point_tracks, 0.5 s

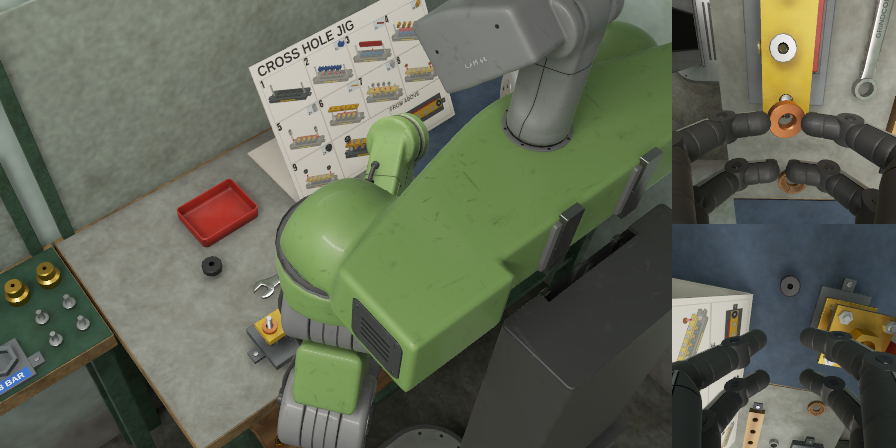R 296 -334 1501, -1 61 79, 79 49 -37, 24, tips 18 -20 146, 18 20 147, -18 20 146, -18 -20 147. L 90 28 1376, -1 61 79, -62 -63 47, 19, tips 19 18 131, 18 -17 131, -18 -10 128, -18 9 128. Base. Camera 1210, 1 -61 -79
0: (499.5, -2.3, 1.406)
1: (479.0, 45.4, 1.509)
2: (498.6, 54.7, 1.493)
3: (0.018, -0.020, 0.146)
4: (0.018, 0.020, 0.147)
5: (-0.018, 0.020, 0.146)
6: (-0.018, -0.020, 0.147)
10: (390.7, 195.6, 1.280)
11: (378.8, 231.8, 1.385)
12: (393.2, 246.0, 1.366)
13: (0.019, 0.018, 0.131)
14: (0.018, -0.017, 0.131)
15: (-0.018, -0.010, 0.128)
16: (-0.018, 0.009, 0.128)
base: (0.000, 0.000, 0.000)

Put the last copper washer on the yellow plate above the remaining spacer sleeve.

0: (499.5, -2.3, 1.406)
1: (479.2, 45.4, 1.509)
2: (498.7, 54.7, 1.493)
10: (396.3, 204.2, 1.277)
11: (381.6, 235.3, 1.384)
12: (390.4, 245.1, 1.375)
13: (0.019, 0.014, 0.129)
14: (0.018, -0.011, 0.129)
